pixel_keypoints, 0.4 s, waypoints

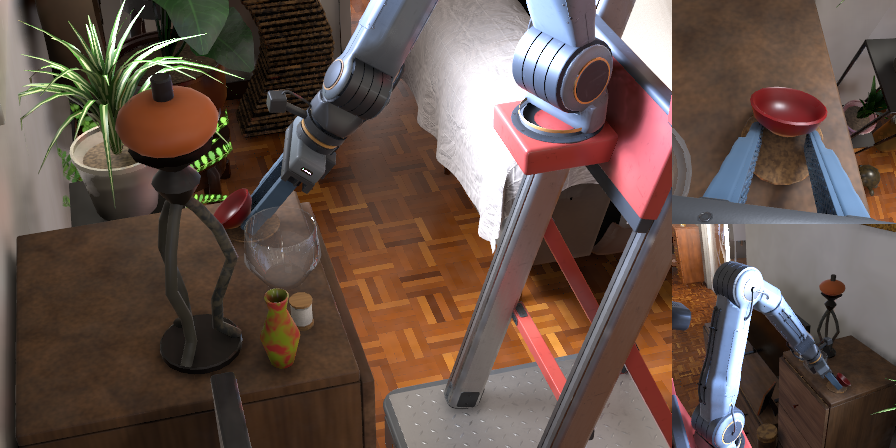R -126 -15 1702, -57 65 50, 2 -60 80, 44. Camera 1014, -4 -80 -59

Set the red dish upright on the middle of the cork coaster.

R479404500433502500436465500
